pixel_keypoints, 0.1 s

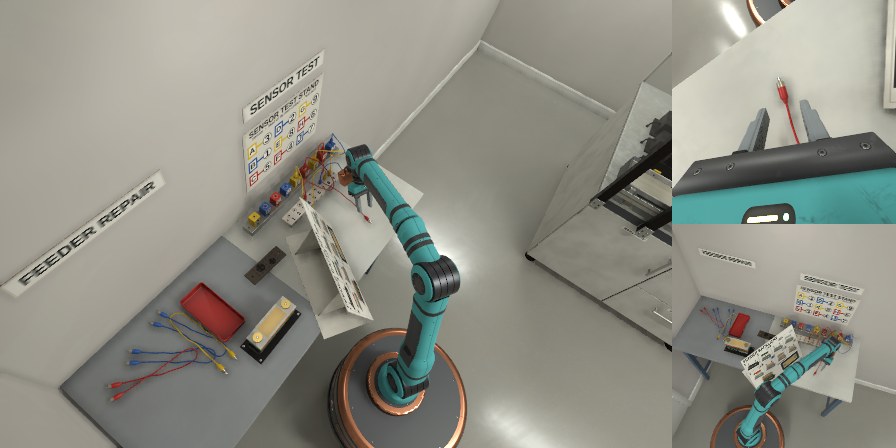R 117 -71 1577, 14 81 57, -81 43 -40, 44. Camera 1339, 15 -51 -85

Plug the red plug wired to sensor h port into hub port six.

R524439501532472500523480504
